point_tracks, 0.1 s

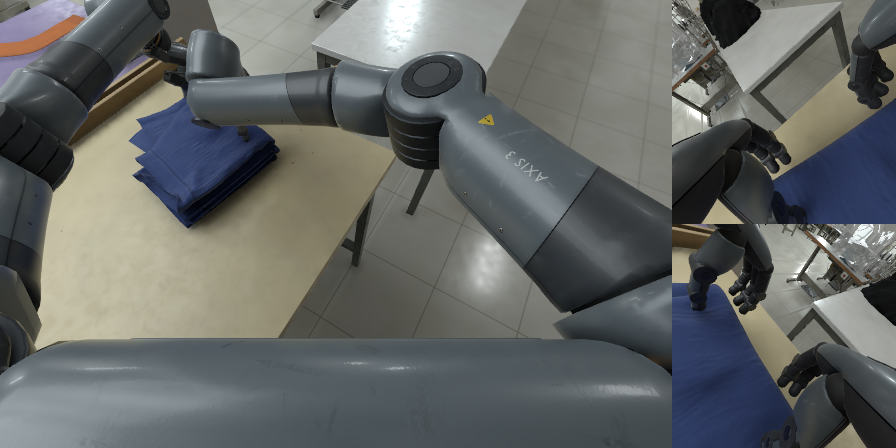R -198 -228 661, -6 57 82, 19 -80 57, 53, tips 17 12 124, 27 82 125, 6 82 125, -16 82 121. L -328 -321 710, -8 57 82, -59 63 -50, 50, tips 17 -13 124, 27 -80 125, 6 -80 125, -16 -80 121. Base. Head 0 62. Camera 562, 0 -47 -88
0: (238.5, 73.2, 0.563)
1: (244.2, 134.6, 0.640)
2: (255.4, 115.6, 0.682)
3: (0.017, 0.012, 0.124)
4: (0.027, 0.082, 0.125)
5: (0.006, 0.082, 0.125)
6: (-0.016, 0.082, 0.121)
10: (187.0, 42.0, 0.612)
11: (192.0, 100.3, 0.693)
12: (215.0, 88.9, 0.728)
13: (0.017, -0.013, 0.124)
14: (0.027, -0.080, 0.125)
15: (0.006, -0.080, 0.125)
16: (-0.016, -0.080, 0.121)
base: (0.000, 0.000, 0.000)
head: (0.000, 1.082)

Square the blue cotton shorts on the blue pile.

0: (238.4, 71.4, 0.559)
1: (242.0, 136.9, 0.630)
2: (257.2, 111.1, 0.686)
3: (0.017, -0.003, 0.124)
4: (0.028, 0.096, 0.125)
5: (0.006, 0.097, 0.125)
6: (-0.017, 0.096, 0.121)
10: (186.7, 39.9, 0.609)
11: (187.3, 100.9, 0.684)
12: (218.9, 85.3, 0.731)
13: (0.017, 0.002, 0.124)
14: (0.028, -0.095, 0.125)
15: (0.006, -0.095, 0.125)
16: (-0.017, -0.095, 0.121)
